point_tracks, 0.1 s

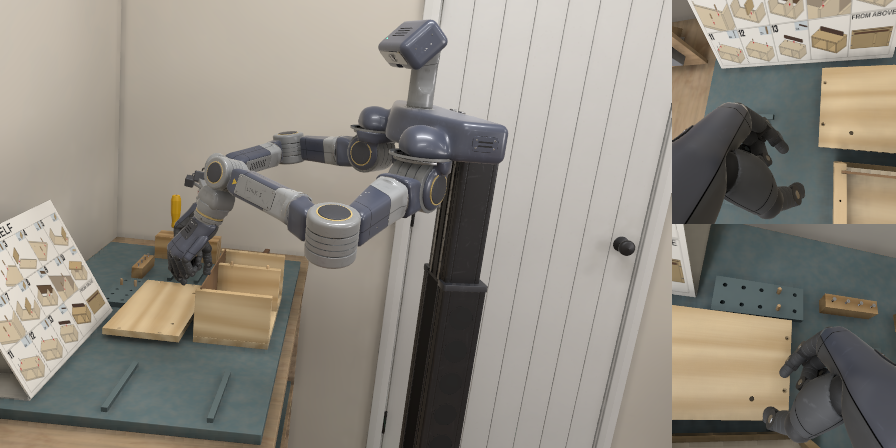R -376 79 1681, 13 98 -12, -89 17 42, 22, tips 15 21 125, 15 72 125, 6 44 74, -10 40 66, -21 39 59. L -299 107 1368, 10 82 57, 85 -37 38, 22, tips 15 -21 124, 15 -72 125, 6 -44 74, -10 -40 66, -21 -39 59. Base. Camera 678, 10 -96 -25
0: (185.7, 208.1, 1.696)
1: (196.8, 252.2, 1.672)
2: (183.9, 254.6, 1.690)
3: (0.015, 0.021, 0.125)
4: (0.015, 0.072, 0.125)
5: (0.006, 0.044, 0.074)
6: (-0.010, 0.040, 0.066)
7: (-0.021, 0.039, 0.059)
10: (180.0, 227.4, 1.300)
11: (202.7, 269.7, 1.376)
12: (184.4, 277.6, 1.360)
13: (0.015, -0.021, 0.124)
14: (0.015, -0.072, 0.125)
15: (0.006, -0.044, 0.074)
16: (-0.010, -0.040, 0.066)
17: (-0.021, -0.039, 0.059)
base: (0.000, 0.000, 0.000)

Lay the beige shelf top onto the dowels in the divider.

0: (184.8, 210.2, 1.705)
1: (193.8, 253.9, 1.674)
2: (182.7, 256.5, 1.697)
4: (0.015, 0.073, 0.125)
5: (0.006, 0.044, 0.075)
6: (-0.010, 0.040, 0.067)
10: (171.6, 228.1, 1.299)
11: (194.2, 268.2, 1.381)
12: (176.9, 277.6, 1.362)
14: (0.015, -0.073, 0.125)
15: (0.006, -0.043, 0.074)
16: (-0.010, -0.041, 0.066)
